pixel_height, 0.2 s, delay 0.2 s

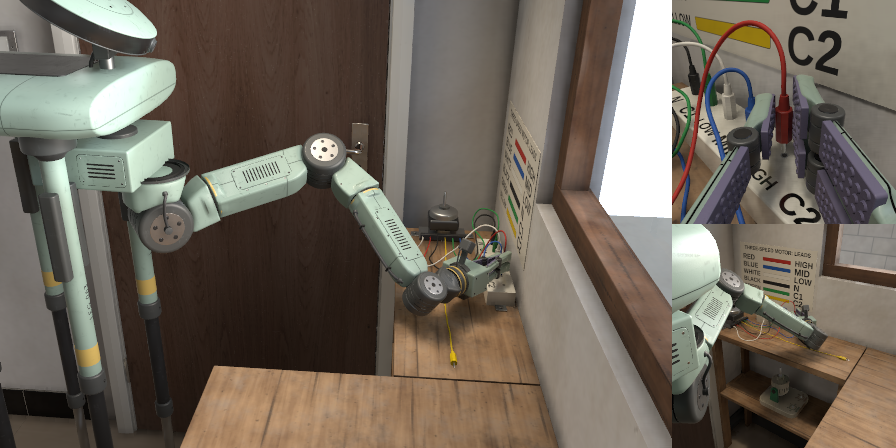R 365 689 1299, 75 4 66, 66 -1 -75, 12. Base. Camera 769, 0 42 91, 100 -1 0

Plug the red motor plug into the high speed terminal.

R497268058500500500488 B500500500
